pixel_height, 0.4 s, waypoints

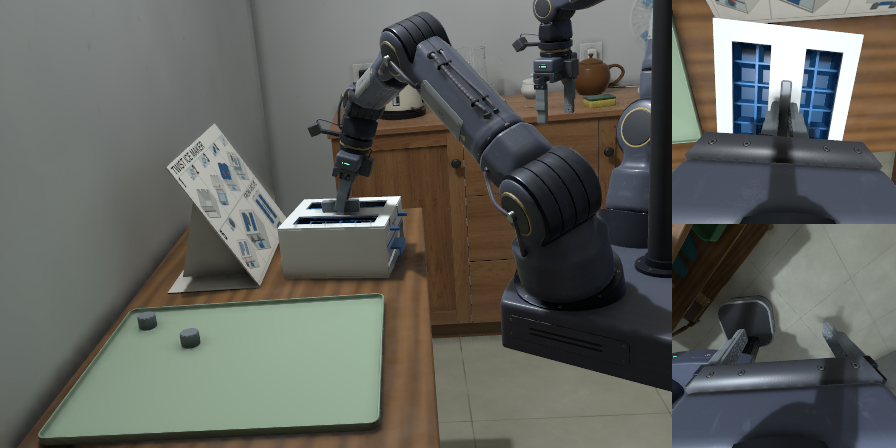R 439 357 1707, 0 100 0, 66 0 75, 110. L -37 484 1601, -30 95 7, 23 0 97, 13. Base. Camera 612, -3 31 95, 100 10 0

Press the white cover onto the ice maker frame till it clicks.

R555112255500500500500 L340204127500500500487 B500500500
